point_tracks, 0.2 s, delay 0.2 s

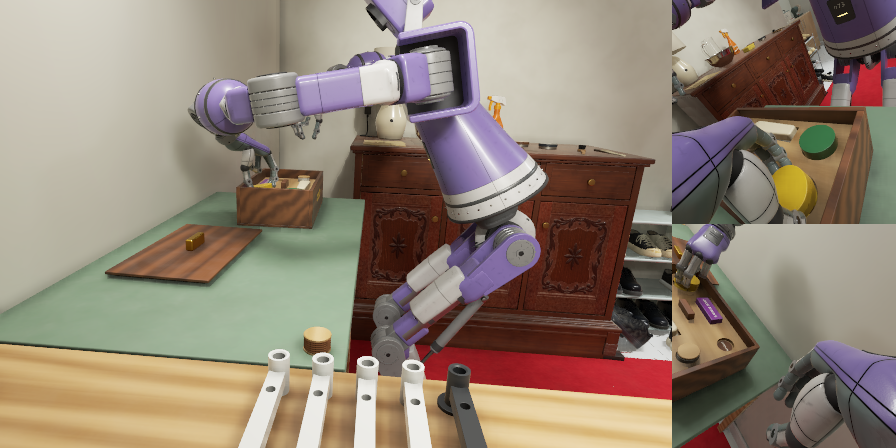R -92 -295 1484, -3 96 26, -92 7 -38, 26, tips 15 26 124, 24 67 125, 6 68 125, -10 40 66. L -190 -101 1139, 12 97 23, -70 24 -67, 47, tips 15 -15 125, 24 -77 125, 7 -78 125, -10 -42 56. Base. Camera 1072, 4 -96 -27
0: (307.9, 96.7, 1.453)
1: (313.7, 134.2, 1.493)
2: (300.6, 134.1, 1.476)
3: (0.015, 0.026, 0.124)
4: (0.024, 0.067, 0.125)
5: (0.006, 0.068, 0.125)
6: (-0.010, 0.040, 0.066)
10: (252.8, 135.9, 1.112)
11: (249.5, 186.0, 1.116)
12: (270.8, 181.1, 1.161)
13: (0.015, -0.015, 0.125)
14: (0.024, -0.077, 0.125)
15: (0.007, -0.078, 0.125)
16: (-0.010, -0.042, 0.056)
base: (0.000, 0.000, 0.000)

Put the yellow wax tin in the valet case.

0: (307.9, 96.6, 1.453)
1: (313.7, 134.2, 1.493)
2: (300.6, 134.1, 1.475)
3: (0.015, 0.026, 0.125)
4: (0.024, 0.067, 0.126)
5: (0.006, 0.068, 0.126)
10: (255.3, 138.0, 1.113)
11: (252.2, 187.2, 1.123)
12: (268.8, 184.0, 1.158)
13: (0.016, -0.031, 0.123)
14: (0.023, -0.069, 0.124)
15: (0.006, -0.070, 0.123)
